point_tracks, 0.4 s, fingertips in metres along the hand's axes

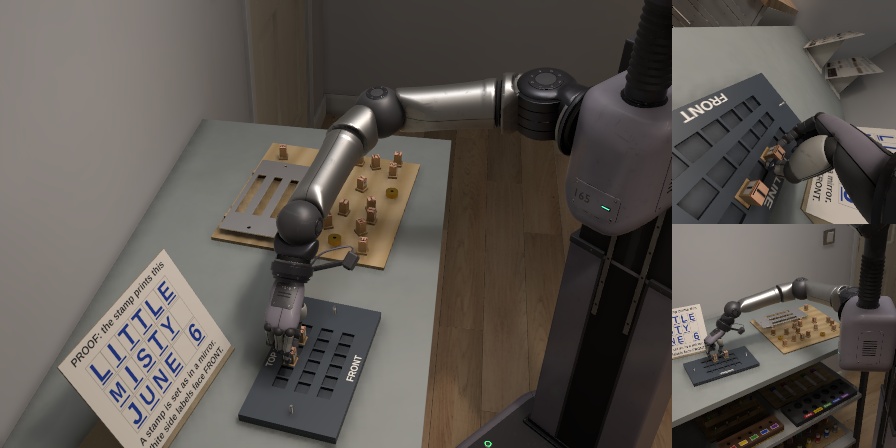R -70 198 1219, 0 81 59, -28 57 -77, 10, tips 12 24 104, 13 55 105, 6 36 58, -8 35 50. Base. Camera 935, 0 -80 -61
0: (287.0, 291.7, 1.149)
1: (293.2, 343.2, 1.231)
2: (287.0, 356.4, 1.208)
3 thumb: (0.012, 0.024, 0.104)
4 index: (0.013, 0.055, 0.105)
5 middle: (0.006, 0.036, 0.058)
6 ring: (-0.008, 0.035, 0.050)
base: (0.000, 0.000, 0.000)

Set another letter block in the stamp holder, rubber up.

0: (294.4, 247.3, 1.180)
1: (301.3, 300.9, 1.262)
2: (292.3, 312.2, 1.240)
3 thumb: (0.012, 0.023, 0.104)
5 middle: (0.005, 0.036, 0.061)
6 ring: (-0.008, 0.034, 0.055)
